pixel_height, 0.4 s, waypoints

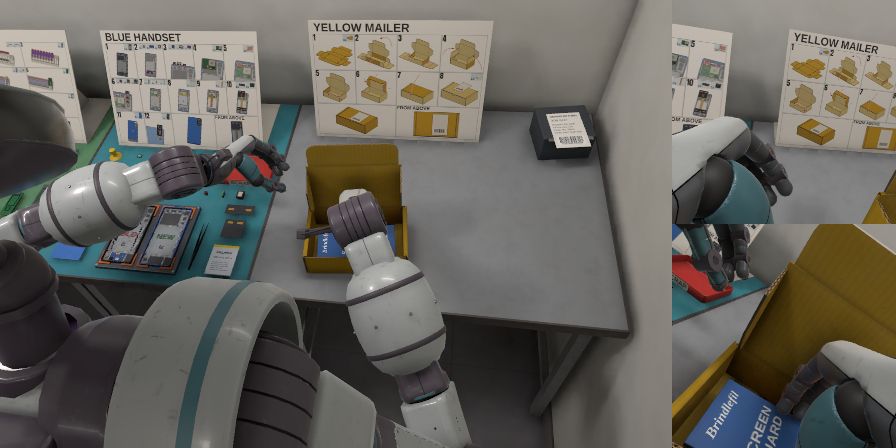R -50 923 667, 0 100 5, 6 -5 100, 57, tips 19 19 153, 30 94 155, 6 99 155. L -212 853 789, 64 77 1, 2 0 -100, 36, tips 22 -30 153, 30 -86 155, 6 -86 155. Base. Camera 986, -8 79 60, 99 10 0

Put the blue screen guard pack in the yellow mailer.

R355235060500500500511t502494500i500509500m500504500 L278175133500500500501t500500500i500499500m500500500 B500500500
